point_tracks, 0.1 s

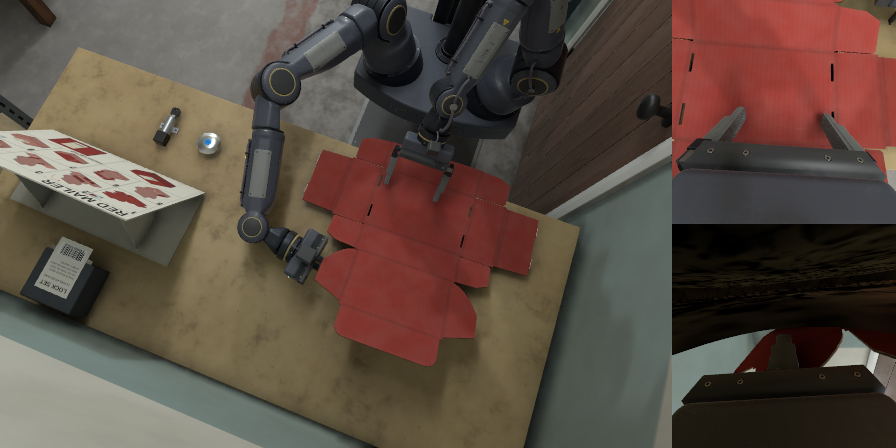R 20 118 988, 87 49 -7, 49 -84 23, 0. L 180 -87 1087, -24 78 58, -93 -35 9, 110. Base. Camera 1049, 1 -26 -97
0: (295.8, 250.2, 0.997)
1: (341.9, 282.0, 0.986)
2: (346.4, 273.9, 0.991)
10: (429.4, 141.0, 1.018)
11: (385.3, 176.8, 1.093)
12: (437.7, 195.4, 1.082)
base: (0.000, 0.000, 0.000)

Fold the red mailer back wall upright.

0: (295.9, 250.6, 0.996)
1: (342.3, 281.9, 0.983)
2: (346.8, 273.7, 0.988)
10: (429.0, 142.9, 1.027)
11: (385.4, 178.0, 1.103)
12: (437.3, 196.5, 1.092)
